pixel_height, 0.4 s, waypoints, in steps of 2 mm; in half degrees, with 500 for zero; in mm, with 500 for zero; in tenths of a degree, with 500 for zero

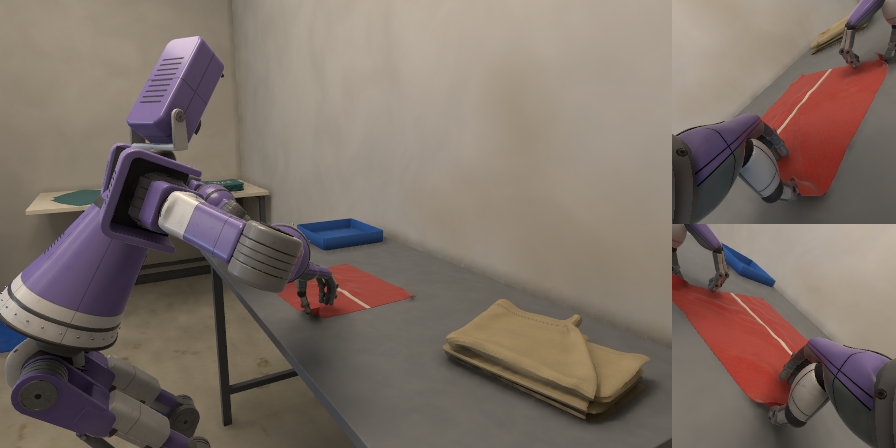R -55 446 1060, 10 99 11, 62 -15 77, 41, tips 15 19 124, 21 75 125, 4 74 125, -12 75 122. L -185 445 1315, 15 99 1, -99 15 -5, 41, tips 15 -19 124, 21 -75 125, 4 -74 125, -13 -75 122. Base. Camera 1273, 0 22 98, 100 1 0

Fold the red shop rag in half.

R314303414498499502501t500500500i500500499m500500500r500500500 L275270414500500500500t500500500i500499501m500499501r500500500 B500500500
